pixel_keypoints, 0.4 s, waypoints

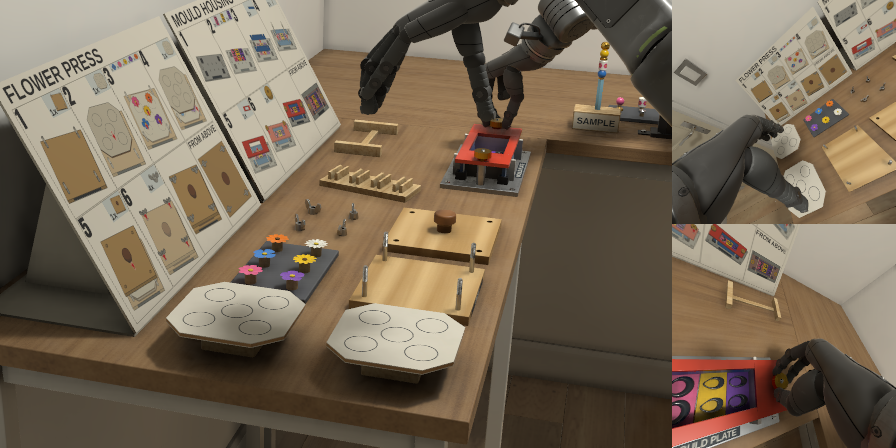R 272 -175 1763, -3 93 37, -65 -30 69, 13, tips 12 32 123, 28 60 125, 3 60 124, -10 43 56, -22 42 51. L 97 -124 1086, -3 93 37, 97 12 -22, 96, tips 15 12 123, 21 -106 124, 4 -106 125, -13 -107 122, -28 -104 102. Base. Camera 1340, 3 -93 -37

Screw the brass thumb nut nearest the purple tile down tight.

R667238500664346502655341498t510537481i492479490m502483491r499499500l501499500 L600148500 B500500500
